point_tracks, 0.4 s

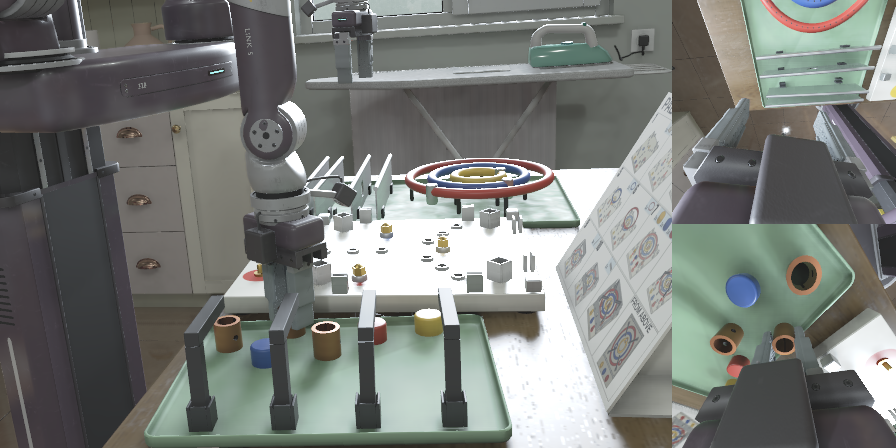R -55 108 903, 7 96 28, -70 -15 70, 30. L 39 -297 1481, 6 96 28, -41 28 -87, 94. Base. Camera 383, -7 -96 -28
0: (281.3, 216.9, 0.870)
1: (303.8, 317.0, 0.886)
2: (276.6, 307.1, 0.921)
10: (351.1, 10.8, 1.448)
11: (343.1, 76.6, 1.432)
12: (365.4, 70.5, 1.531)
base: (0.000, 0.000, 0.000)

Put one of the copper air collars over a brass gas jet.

0: (280.5, 210.8, 0.869)
1: (294.8, 308.2, 0.895)
2: (284.0, 304.4, 0.909)
10: (351.1, 10.9, 1.448)
11: (343.2, 76.7, 1.432)
12: (365.4, 70.5, 1.531)
